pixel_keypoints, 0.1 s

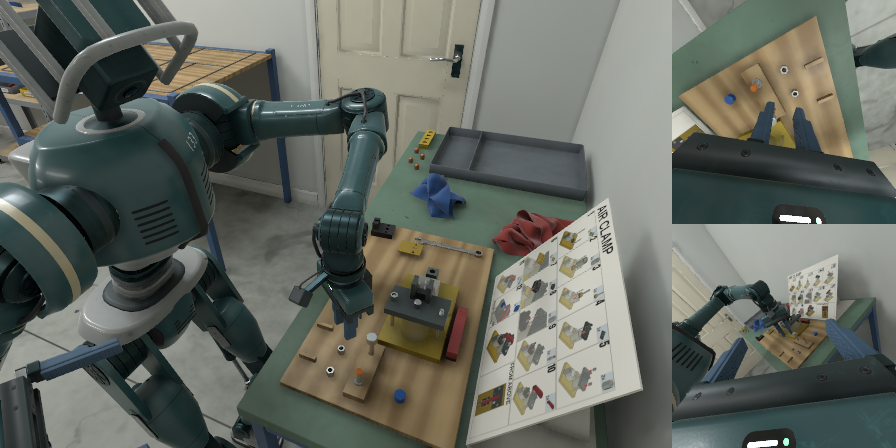R -224 183 424, 85 -28 45, 50 72 -49, 110. L 16 177 712, 3 80 60, -46 -53 72, 27. Base. Camera 1542, -3 -80 -60

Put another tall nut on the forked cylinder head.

R148850500 L498608522490667512509689524 B500500500
